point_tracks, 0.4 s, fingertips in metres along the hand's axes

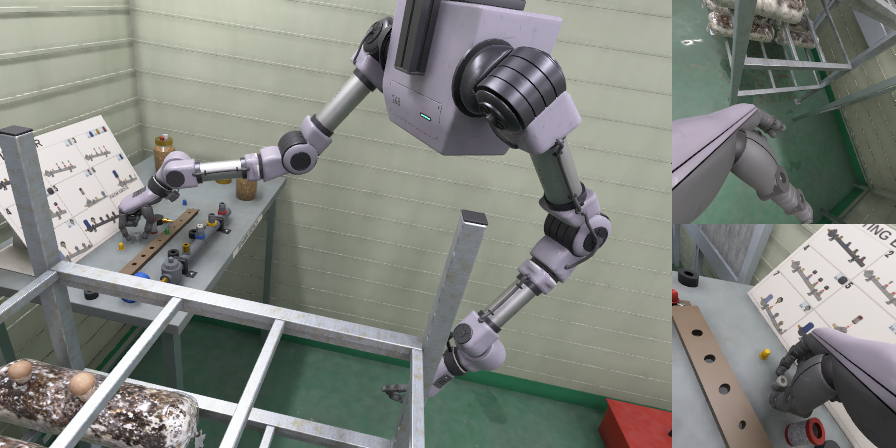R -544 28 1151, -18 88 44, -93 0 -37, 12, tips 15 27 125, 22 65 126, 5 43 74, -11 40 66, -27 38 59. L 152 355 1043, -62 -2 79, 42 -85 32, 96, tips 15 12 123, 26 -105 124, 5 -106 125, -16 -106 122, -40 -102 103. Base. Camera 1546, 13 -87 -48
0: (133.7, 193.3, 1.097)
1: (141.8, 233.4, 1.157)
2: (128.6, 233.5, 1.145)
3 thumb: (0.015, 0.027, 0.125)
4 index: (0.022, 0.065, 0.126)
5 middle: (0.005, 0.043, 0.074)
6 ring: (-0.011, 0.040, 0.066)
7 little: (-0.027, 0.038, 0.059)
10: (435.7, 382.0, 0.948)
11: (405.3, 344.8, 1.061)
12: (387.6, 389.8, 1.024)
13 thumb: (0.015, 0.012, 0.123)
14 index: (0.026, -0.105, 0.124)
15 middle: (0.005, -0.106, 0.125)
16 ring: (-0.016, -0.106, 0.122)
17 little: (-0.040, -0.102, 0.103)
base: (0.000, 0.000, 0.000)

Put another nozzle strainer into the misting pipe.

0: (133.7, 193.3, 1.097)
1: (139.3, 233.4, 1.154)
2: (131.2, 233.4, 1.147)
3 thumb: (0.015, 0.035, 0.125)
4 index: (0.021, 0.054, 0.126)
6 ring: (-0.011, 0.040, 0.065)
7 little: (-0.027, 0.037, 0.058)
